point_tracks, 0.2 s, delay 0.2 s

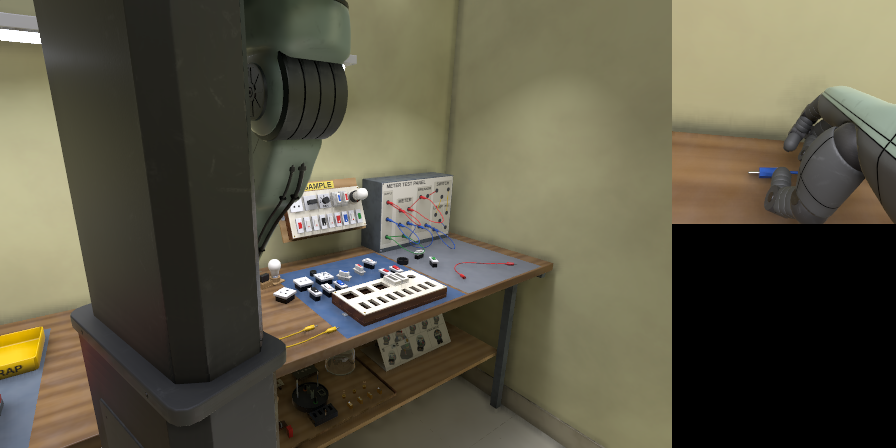R -582 219 1190, -44 85 28, -21 -40 89, 12, tips 22 34 128, 24 78 130, 8 52 89, -14 48 80. Base. Camera 551, 0 -96 -26
0: (167.1, 260.0, 1.157)
1: (154.3, 293.4, 1.176)
2: (156.5, 287.8, 1.204)
3: (0.022, 0.034, 0.128)
4: (0.024, 0.078, 0.130)
5: (0.008, 0.052, 0.089)
6: (-0.014, 0.048, 0.080)
base: (0.000, 0.000, 0.000)

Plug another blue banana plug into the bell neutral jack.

0: (165.0, 269.2, 1.161)
1: (152.3, 302.2, 1.181)
2: (154.5, 296.4, 1.209)
4: (0.023, 0.078, 0.130)
